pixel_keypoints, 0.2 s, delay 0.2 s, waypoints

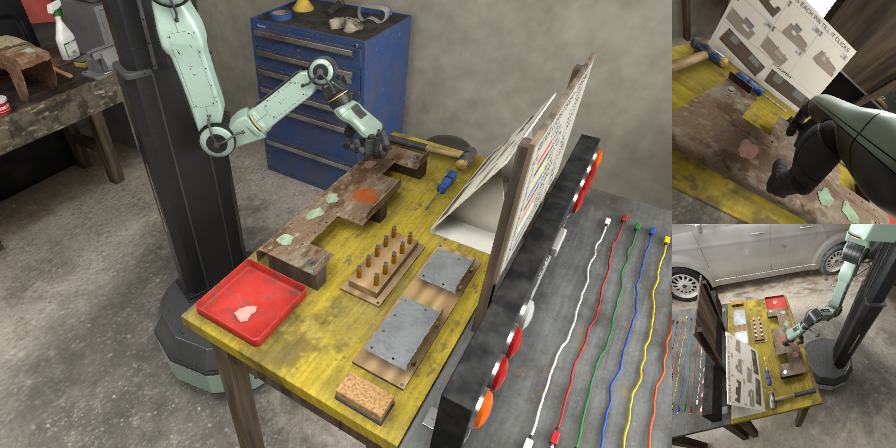R 83 -190 1365, 1 78 63, 84 34 -43, 28, tips 22 23 129, 22 89 130, 8 52 89, -14 48 80. Base. Camera 1628, -1 -78 -63

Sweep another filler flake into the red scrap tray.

R532346531523398531540406529t500501500i500500500m500500500r500500500 B500500501
